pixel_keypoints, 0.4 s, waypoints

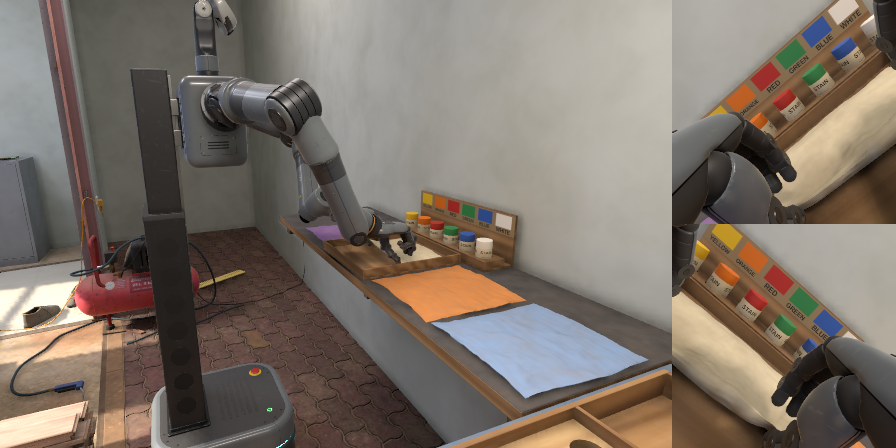R 189 86 1197, 39 84 38, 81 -51 29, 22, tips 17 27 124, 25 66 124, 6 66 124, -13 40 67. L 125 47 1357, 40 84 37, -86 48 -17, 23, tips 17 -27 124, 25 -67 125, 6 -66 125, -13 -40 67. Base. Camera 1218, -1 -97 -25

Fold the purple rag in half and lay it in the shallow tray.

R541456489542521481562505491t500484500i501516500m500516500r500500499 L514442492516500486535486493t500516500i501485500m500484500r500500500 B500500500
